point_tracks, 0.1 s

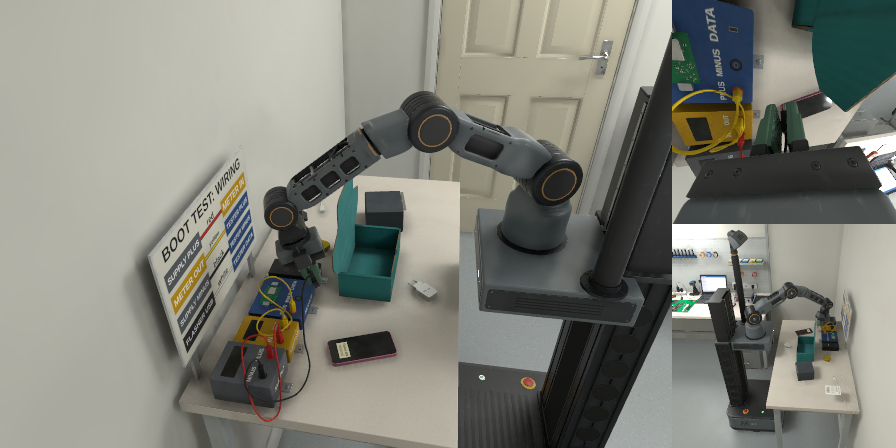R -53 113 1118, 32 77 55, 93 -35 -5, 11. Base. Camera 1682, -4 -83 -56
0: (291.9, 232.6, 1.052)
1: (305.2, 275.5, 1.119)
2: (317.9, 270.7, 1.117)
base: (0.000, 0.000, 0.000)

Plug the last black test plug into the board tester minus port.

0: (283.8, 223.0, 1.103)
1: (295.0, 270.7, 1.146)
2: (303.1, 267.7, 1.149)
